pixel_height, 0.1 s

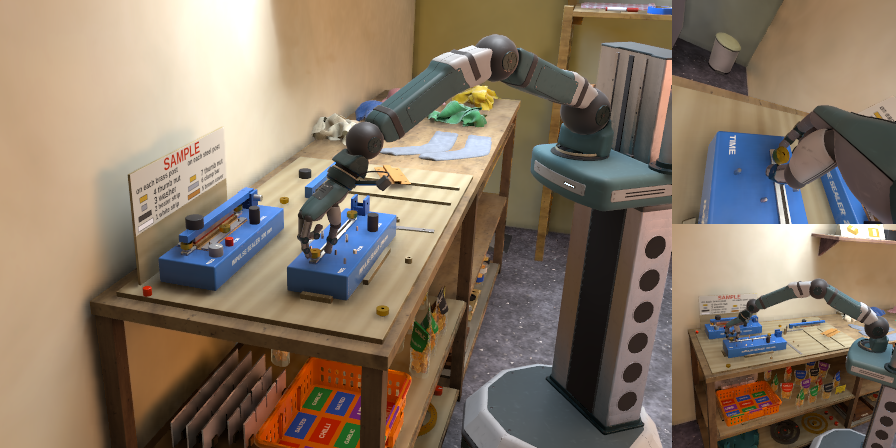R -29 603 1372, 0 100 0, -86 0 -52, 15, tips 15 26 124, 15 71 126, 6 43 74. Base. Camera 701, 0 37 93, 100 -1 0

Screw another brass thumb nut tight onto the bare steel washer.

R316246097500502500497t500500500i500492499m500500500 B500500500
